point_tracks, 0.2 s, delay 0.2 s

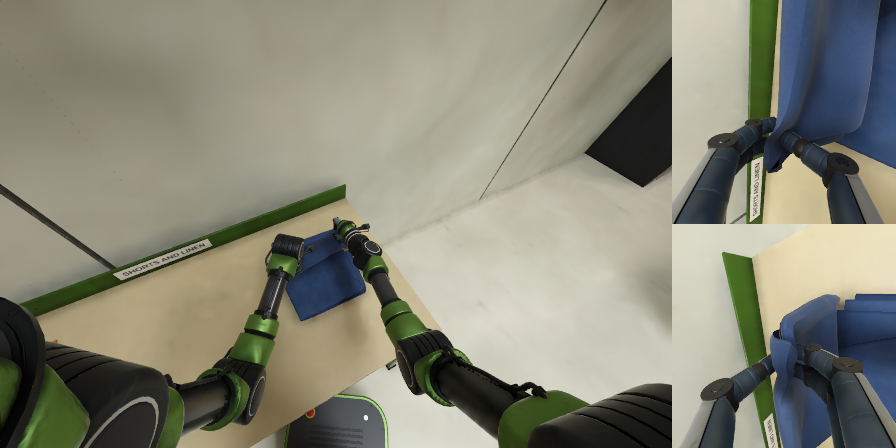R 4 27 1026, -31 -3 95, 34 93 14, 4, tips 0 -11 144, 12 10 144, -12 9 146. L -177 98 971, -30 -15 94, 31 92 25, 3, tips 0 3 142, 12 -14 149, -12 -20 145. Base. Head 4 53. Camera 1837, 0 -60 -80
0: (346.9, 231.8, 0.911)
1: (334.9, 227.1, 1.024)
2: (337.0, 232.8, 1.027)
3: (0.000, -0.011, 0.144)
4: (0.012, 0.010, 0.144)
5: (-0.012, 0.009, 0.146)
10: (291.0, 259.2, 0.858)
11: (287.3, 252.7, 0.974)
12: (285.0, 247.1, 0.968)
13: (0.000, 0.003, 0.142)
14: (0.012, -0.014, 0.149)
15: (-0.012, -0.020, 0.145)
base: (0.000, 0.000, 0.000)
head: (0.077, 0.921)

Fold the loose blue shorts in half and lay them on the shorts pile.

0: (348.8, 239.5, 0.910)
1: (336.6, 234.1, 1.022)
2: (338.3, 238.9, 1.025)
3: (0.000, 0.011, 0.132)
4: (0.012, -0.005, 0.138)
5: (-0.012, -0.011, 0.136)
10: (292.6, 267.2, 0.857)
11: (288.6, 259.4, 0.972)
12: (286.6, 254.5, 0.967)
13: (0.000, -0.015, 0.131)
14: (0.012, 0.016, 0.135)
15: (-0.012, -0.011, 0.141)
